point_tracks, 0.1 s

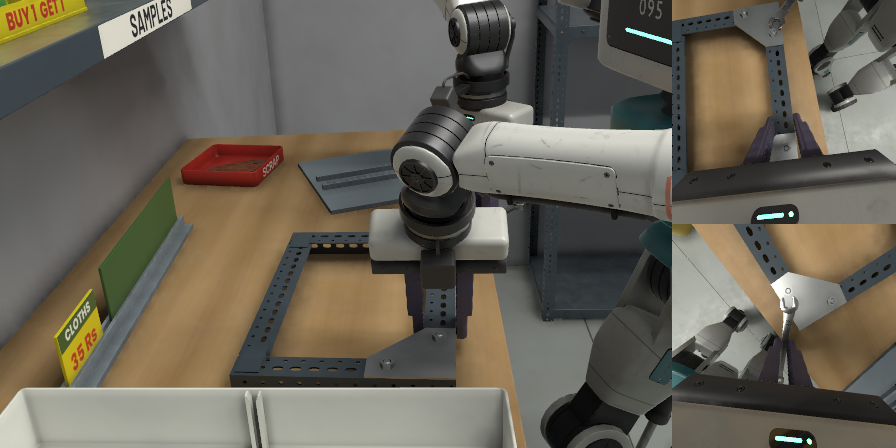R 202 -8 1029, 10 89 45, -65 -28 71, 13. L 115 110 831, 12 67 74, 99 -1 -14, 35. Base. Camera 478, -7 -91 -41
0: (481.0, 134.4, 0.976)
1: (491.9, 220.3, 1.017)
2: (473.1, 213.7, 1.041)
10: (437.4, 253.9, 0.743)
11: (464.2, 323.1, 0.827)
12: (414.4, 322.9, 0.835)
base: (0.000, 0.000, 0.000)

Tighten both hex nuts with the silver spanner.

0: (481.5, 134.3, 0.974)
1: (488.7, 219.0, 1.020)
2: (477.2, 215.0, 1.034)
10: (438.6, 253.6, 0.743)
11: (449.1, 322.5, 0.830)
12: (430.6, 322.6, 0.833)
